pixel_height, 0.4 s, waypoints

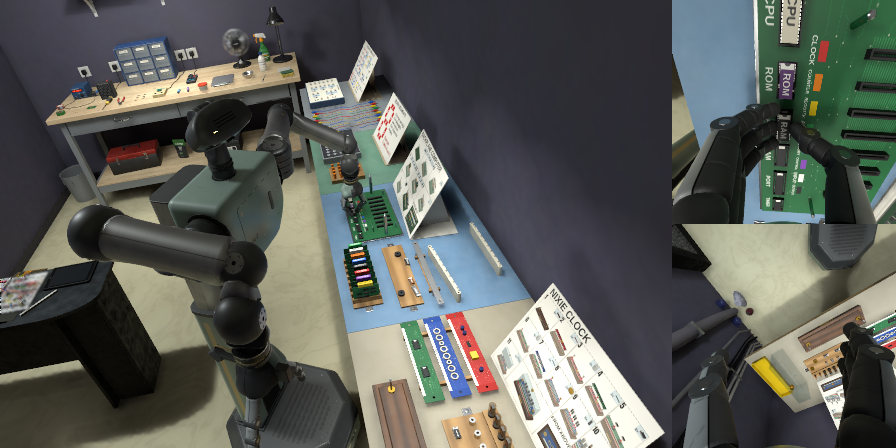R -211 737 473, 0 100 0, 34 0 94, 126, tips 0 -75 145, 23 74 147, 0 74 147, -23 74 147. L -74 1157 1652, -3 100 3, 99 3 12, 12, tips 0 16 144, 23 -14 147, 0 -14 147, -23 -12 147. Base. Camera 1188, -8 59 80, 99 13 0

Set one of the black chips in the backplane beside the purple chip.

R272405451 L353209030500500500488t500495499i500502499m500505498r500501499 B500500500
